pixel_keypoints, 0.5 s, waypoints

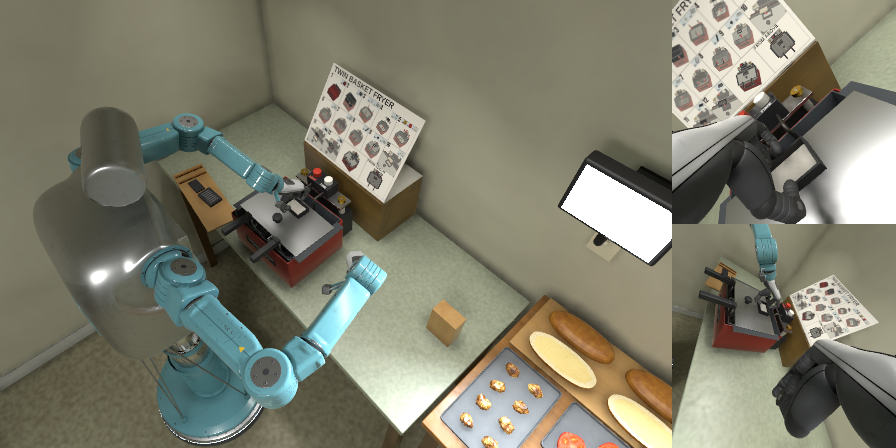R 47 150 1166, 1 62 78, -2 -78 62, 0, tips 21 44 81, 17 48 124, 6 44 75. L -137 -63 1528, 2 63 78, -72 55 -42, 27, tips 15 -18 106, 17 -76 107, 6 -45 62. Base. Camera 2139, -1 -62 -78

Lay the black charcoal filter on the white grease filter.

R518545500t500500500i500501500m500500500 L455422480452468480464454483t501502501i499499500m500501506
